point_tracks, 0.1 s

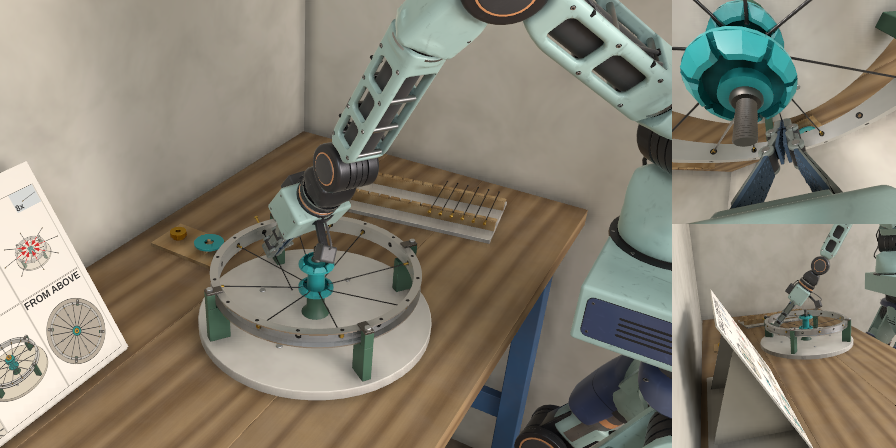R -99 35 1252, -40 40 82, -80 29 -53, 0. Base. Camera 752, 3 -86 -51
0: (300.6, 214.2, 1.153)
1: (278.7, 243.1, 1.257)
2: (268.3, 246.9, 1.246)
base: (0.000, 0.000, 0.000)

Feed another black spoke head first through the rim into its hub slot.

0: (299.8, 211.2, 1.154)
1: (279.3, 242.5, 1.257)
2: (268.9, 246.3, 1.246)
